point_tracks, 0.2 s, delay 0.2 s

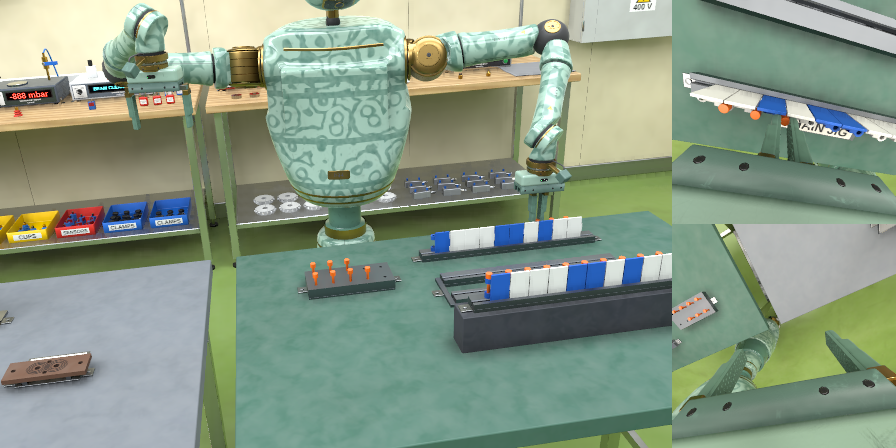R -387 -227 1423, 6 91 41, -100 3 8, 110. L 504 -17 1601, 4 92 38, -99 9 -12, 11. Camera 1590, -6 -91 -41
0: (152.6, 67.4, 1.374)
1: (190.5, 120.4, 1.418)
2: (133.7, 122.9, 1.428)
10: (539.2, 170.8, 1.555)
11: (529.5, 216.9, 1.599)
12: (541.0, 215.8, 1.603)

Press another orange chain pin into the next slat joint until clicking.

0: (153.1, 67.2, 1.373)
1: (190.9, 120.3, 1.417)
2: (134.1, 122.6, 1.427)
10: (539.6, 171.8, 1.555)
11: (531.6, 217.5, 1.601)
12: (539.1, 216.9, 1.603)
